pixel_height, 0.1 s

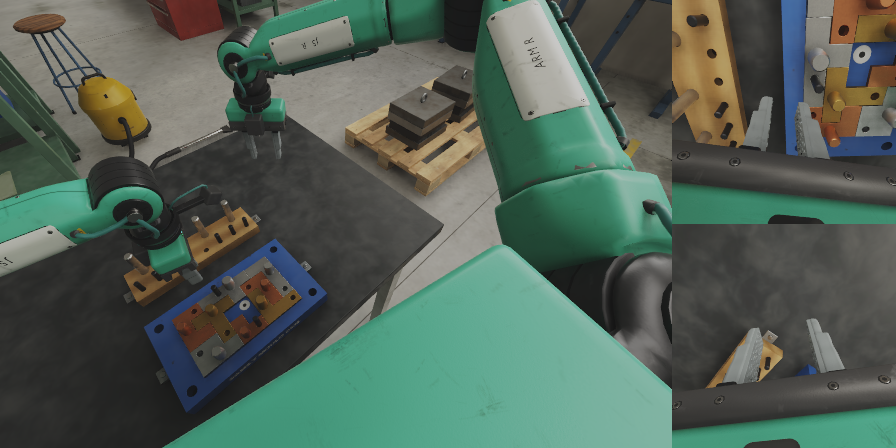R -161 423 531, -1 100 0, 100 1 1, 45. L -266 473 252, 0 100 0, 51 0 -86, 24. Base. Camera 571, 0 79 61, 100 0 0

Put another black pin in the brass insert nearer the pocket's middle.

R265152148500500500500 L175260094500500500500 B500500500
